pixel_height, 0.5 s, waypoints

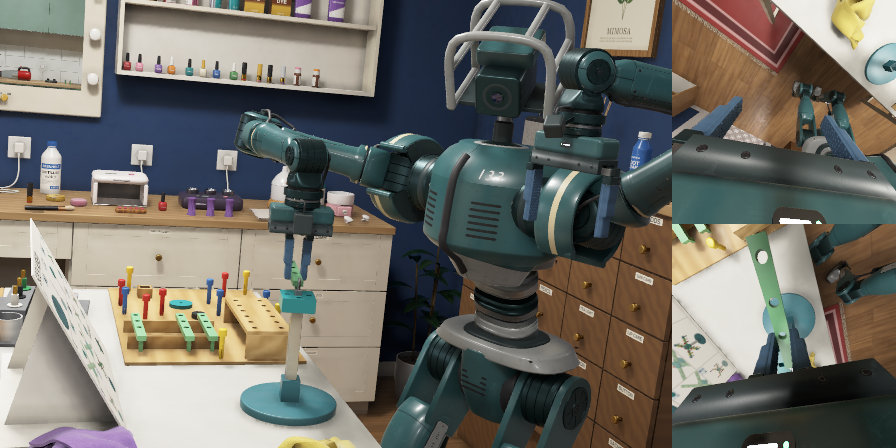R -36 373 1566, 0 100 -1, 99 1 15, 17. L 342 185 1250, 0 100 0, -64 0 77, 110. Base. Camera 603, 2 17 98, 100 -10 0

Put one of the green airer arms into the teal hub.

R294278219500500500483
